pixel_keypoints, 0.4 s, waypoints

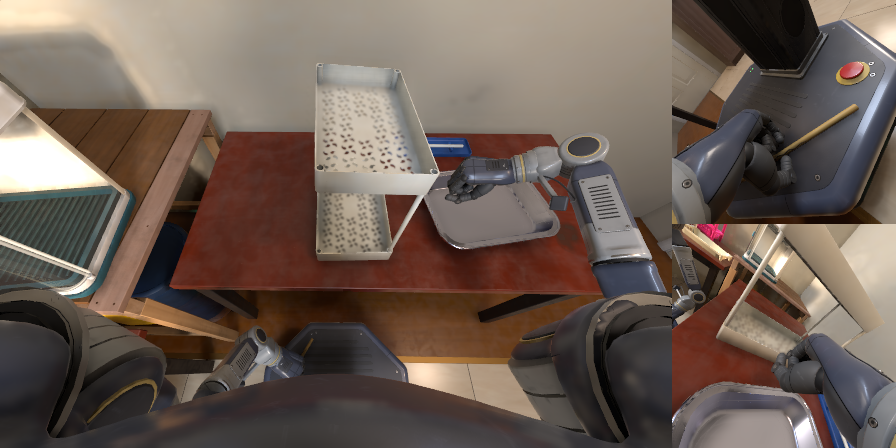R 284 -67 600, -33 42 84, -92 -35 -19, 0, tips 34 65 102, 21 42 63, 6 40 64, -10 37 59, -22 37 54. L -147 499 815, 0 51 86, -85 -45 27, 11, tips 17 -29 107, 18 -65 108, 6 -44 74, -10 -40 66, -21 -39 60. Base. Head 0 59. Camera 1212, 0 -51 -86

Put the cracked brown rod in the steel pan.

R654414500t500501499i500500500m500500500r500500500l500500500 L449719506453715503458720507t500498500i500503500m500501499r500500500l500500500 B500500500 E501500
